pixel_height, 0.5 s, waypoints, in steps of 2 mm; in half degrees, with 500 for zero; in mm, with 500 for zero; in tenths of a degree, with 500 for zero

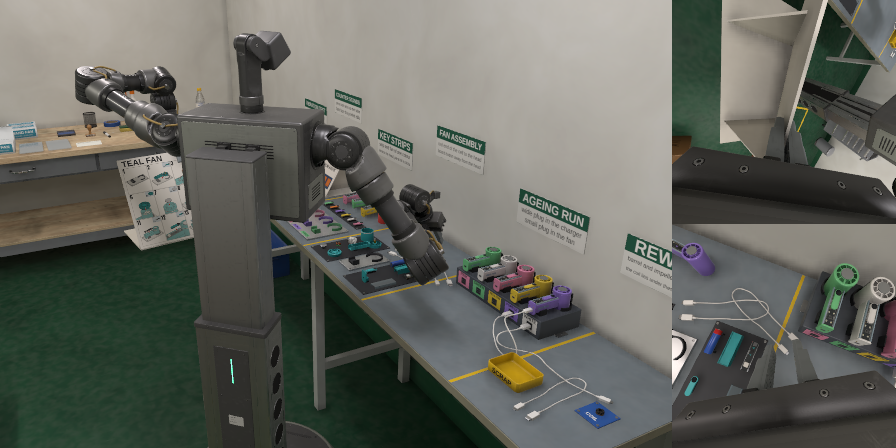R 324 814 1838, 41 84 36, 83 -18 -52, 25. L -540 585 2014, 28 87 -42, 48 -50 -72, 3. Base. Camera 1782, 0 38 92, 100 1 0

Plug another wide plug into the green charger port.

R438245472519567521496 L179158599500500500498 B500500499
